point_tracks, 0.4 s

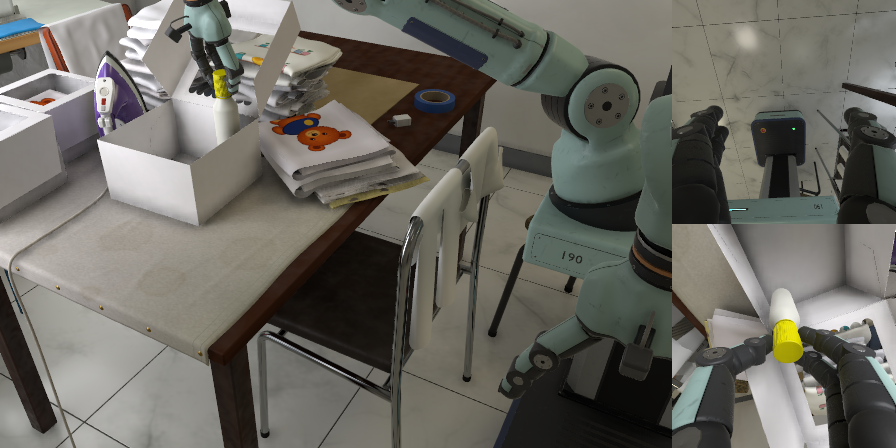R -225 -293 1275, 14 68 72, -62 -50 60, 20, tips 0 -22 177, 15 26 178, -15 16 176. L 255 180 576, 0 83 56, -87 -28 41, 152, tips 0 92 177, 15 -91 178, -15 -91 178. Camera 710, 0 -83 -56
0: (207.7, 26.2, 1.189)
1: (229.9, 83.0, 1.263)
2: (219.6, 75.8, 1.287)
3: (0.000, -0.022, 0.177)
4: (0.015, 0.026, 0.178)
5: (-0.015, 0.016, 0.176)
10: (647.5, 322.7, 0.509)
11: (518.8, 382.7, 0.612)
12: (715.5, 458.6, 0.541)
13: (0.000, 0.092, 0.177)
14: (0.015, -0.091, 0.178)
15: (-0.015, -0.091, 0.178)

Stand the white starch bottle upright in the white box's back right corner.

0: (212.0, 46.1, 1.218)
1: (232.6, 100.1, 1.293)
2: (228.5, 94.9, 1.310)
3: (0.000, -0.013, 0.174)
4: (0.015, 0.013, 0.174)
5: (-0.015, 0.015, 0.176)
10: (647.4, 322.6, 0.509)
11: (518.8, 382.6, 0.612)
12: (715.4, 458.5, 0.541)
